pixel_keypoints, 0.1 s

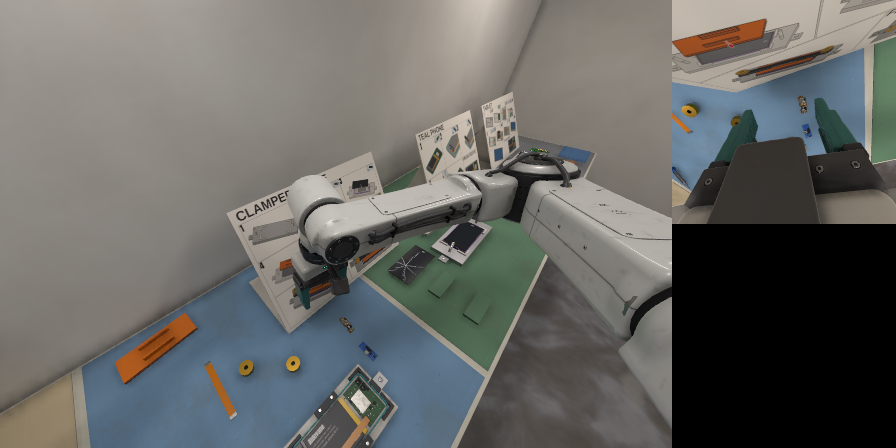R -28 142 500, 1 76 65, 82 -37 43, 75. Base. Head -44 40. Camera 539, 0 -76 -65

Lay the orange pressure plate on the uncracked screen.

R451560448435628469481604444 B500500500
